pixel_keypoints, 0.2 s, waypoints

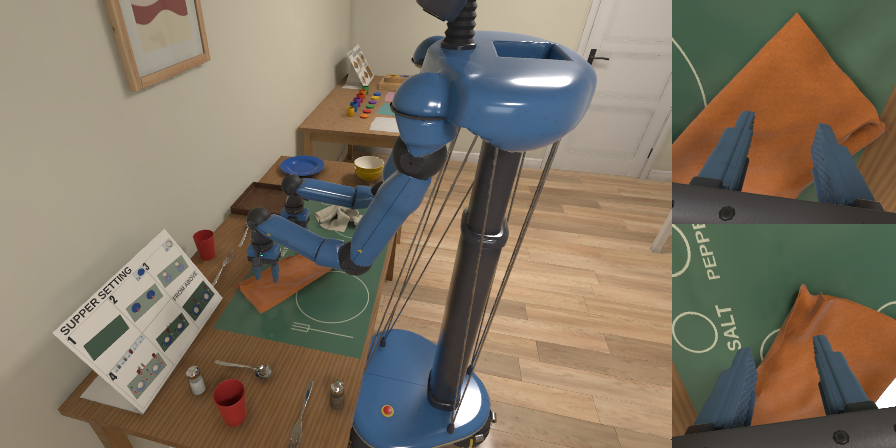R -145 53 1484, 2 83 55, 98 10 -19, 49. L -228 173 1309, 1 83 56, -98 -11 19, 49. Base. Camera 1719, -1 -83 -56

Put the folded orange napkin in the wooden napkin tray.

R455480497449520495466521501 L432535496425577494446578500 B500500500
